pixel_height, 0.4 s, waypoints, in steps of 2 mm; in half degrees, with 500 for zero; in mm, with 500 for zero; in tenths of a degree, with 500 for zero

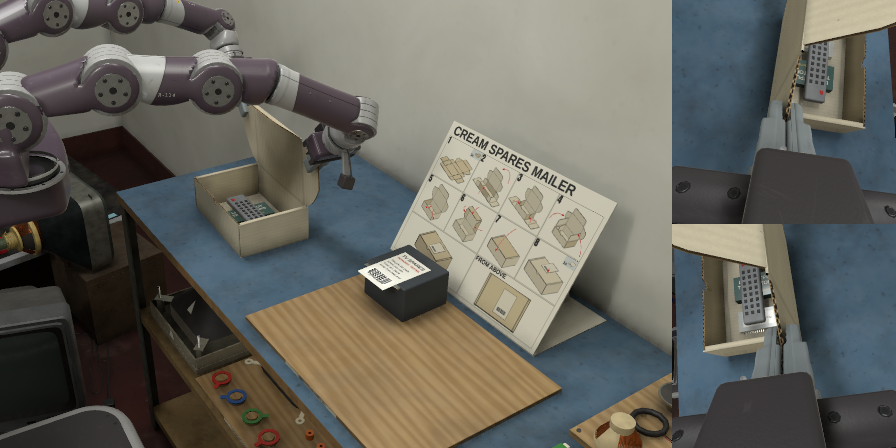R -40 714 1471, -39 69 60, 86 5 51, 6. L -200 711 1749, 33 69 -64, -87 -4 -50, 5. Base. Camera 1673, 0 50 86, 100 -1 0

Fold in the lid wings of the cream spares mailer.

R310163479501512500494 L245109481501488499495 B500500500
